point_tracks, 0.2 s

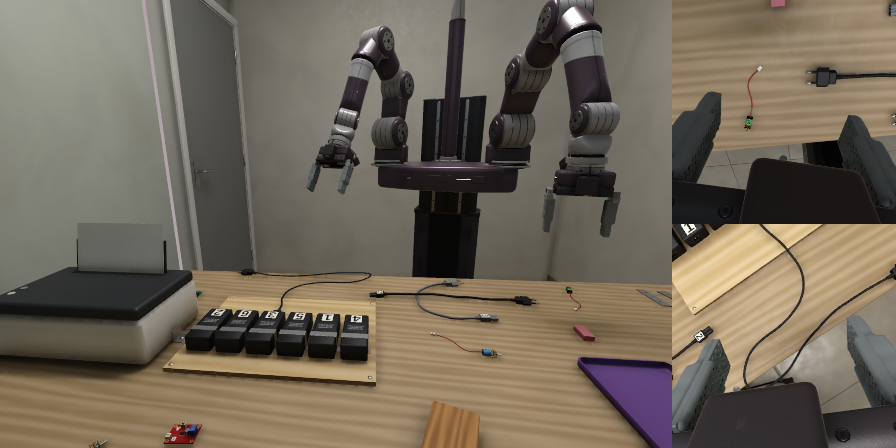R -29 -104 928, -27 93 -25, -86 -12 50, 94. L 517 9 704, 2 97 25, -91 -9 40, 94. Base. Camera 396, -2 -97 -24
0: (336.4, 149.7, 0.958)
1: (342.3, 187.6, 0.899)
2: (308.7, 185.2, 0.957)
10: (583.6, 171.2, 0.674)
11: (543.2, 224.7, 0.727)
12: (606.8, 229.6, 0.681)
base: (0.000, 0.000, 0.000)

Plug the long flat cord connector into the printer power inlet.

0: (336.9, 149.4, 0.957)
1: (342.8, 187.3, 0.899)
2: (309.2, 184.9, 0.956)
10: (584.2, 171.3, 0.675)
11: (543.8, 224.8, 0.727)
12: (607.5, 229.7, 0.681)
base: (0.003, -0.006, 0.004)
